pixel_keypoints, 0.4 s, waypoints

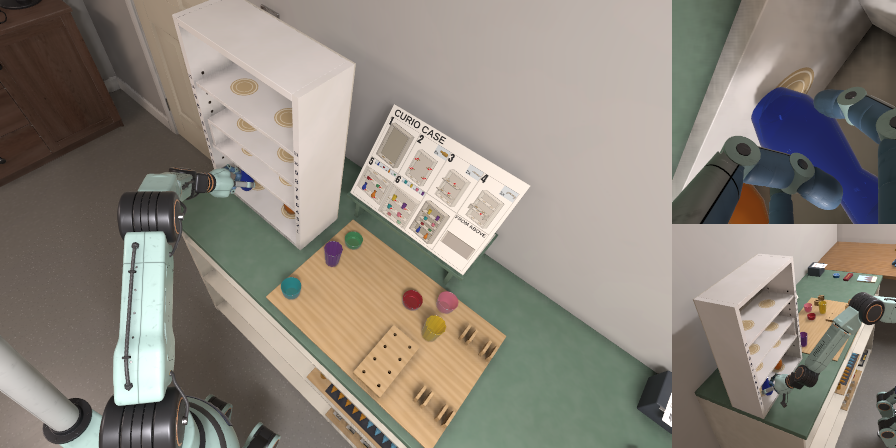R -310 -135 1310, 47 -8 88, 49 -81 -33, 48, tips 0 28 102, 31 14 146, -31 14 147. Base. Camera 1071, 7 -57 -82

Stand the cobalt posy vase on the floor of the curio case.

R391428513413440511419419514t500500498i485498496m515498496 B500500500
